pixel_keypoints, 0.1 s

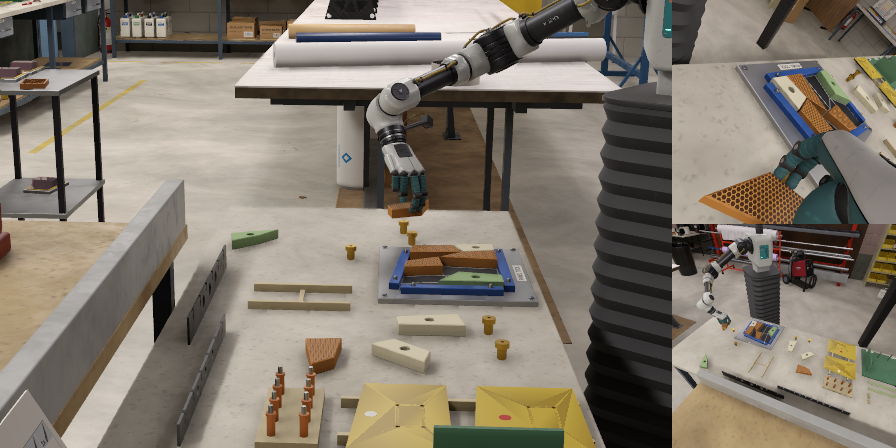R 168 -46 2477, 0 96 27, 41 24 -88, 43, tips 15 16 124, 24 74 126, 6 74 126, -10 41 65, -21 39 58. Base. Camera 1473, 1 -96 -27

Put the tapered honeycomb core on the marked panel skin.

R574391500567464499578472501t500502500i500499500m500499500r500500500l500500500 B544542480
